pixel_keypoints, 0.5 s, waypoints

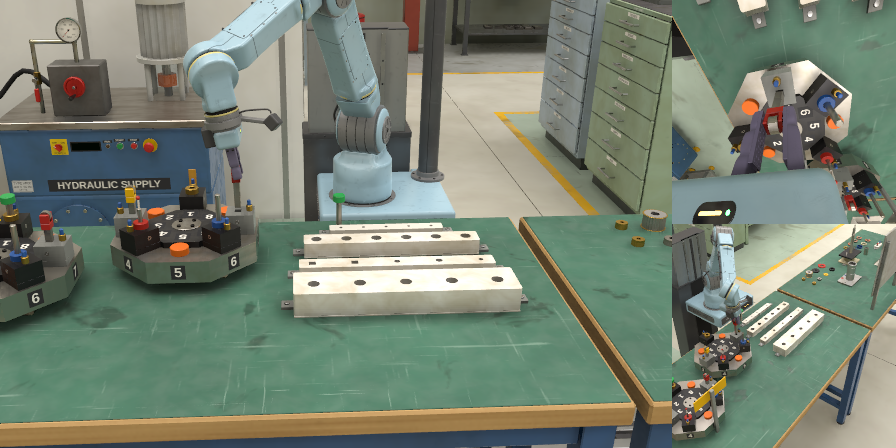R -185 -97 1391, 18 90 39, 6 38 -92, 19. Base. Camera 655, 0 -92 -40

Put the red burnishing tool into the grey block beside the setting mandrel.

R385339503401426500400434507 B500500500
